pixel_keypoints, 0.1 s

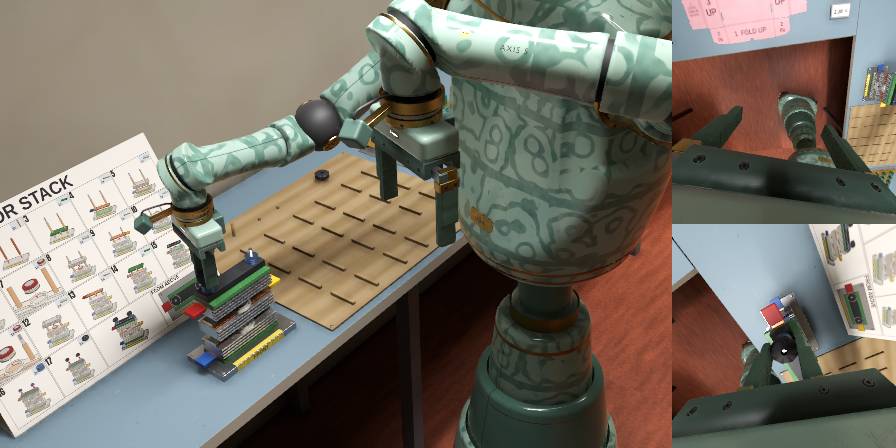R -225 89 1527, 8 83 55, -54 -42 73, 32. L 92 -15 1013, 8 84 54, -47 -45 76, 110. Base. Camera 1068, -8 -84 -54

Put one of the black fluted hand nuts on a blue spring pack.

R359490500370581507371570494 L575338500 B500500500
